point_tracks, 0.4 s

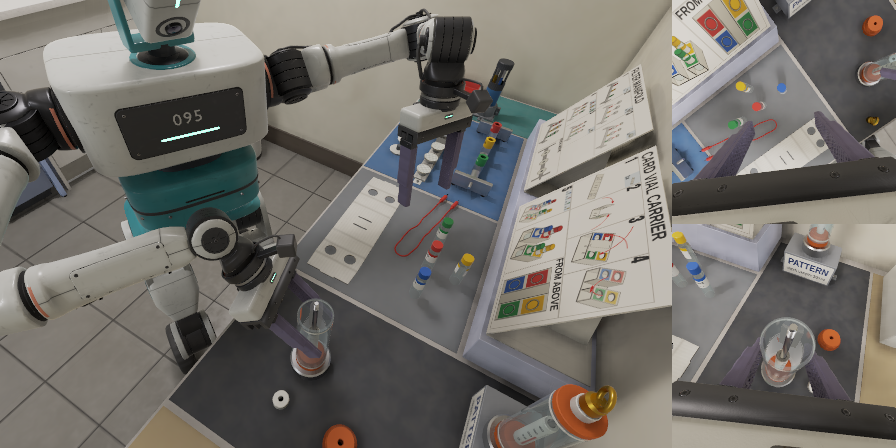R -30 188 608, 54 68 50, -26 70 -66, 61. L 171 -66 675, 2 79 61, -84 35 -42, 96. Base. Camera 1514, 10 -67 -74
0: (274.0, 291.1, 0.548)
1: (324.0, 311.2, 0.635)
2: (310.2, 353.3, 0.581)
10: (433.8, 129.2, 0.601)
11: (401.4, 198.3, 0.650)
12: (445.4, 179.9, 0.699)
base: (0.000, 0.000, 0.000)

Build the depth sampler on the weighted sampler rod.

0: (272.3, 290.9, 0.548)
1: (324.7, 305.0, 0.643)
2: (306.3, 360.5, 0.572)
10: (433.9, 129.3, 0.601)
11: (401.4, 198.4, 0.650)
12: (445.5, 180.0, 0.699)
